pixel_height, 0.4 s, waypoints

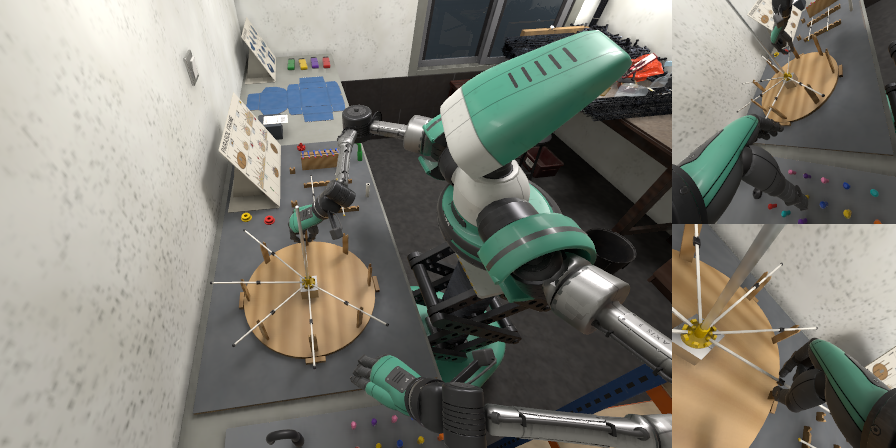R -110 723 619, -4 98 20, -99 -2 -11, 6, tips 15 31 125, 15 62 125, 7 43 71, -10 41 66, -22 39 59. L 91 650 181, 0 100 -1, 68 -1 -73, 96, tips 15 12 123, 21 -106 124, 4 -106 125, -12 -107 122, -28 -104 102. Base. Camera 826, -1 73 69, 100 2 0

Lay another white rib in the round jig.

R304224141501501499497t500501500i500499500m500500503r500500500l501500501 L390388177500499501500 B500500500
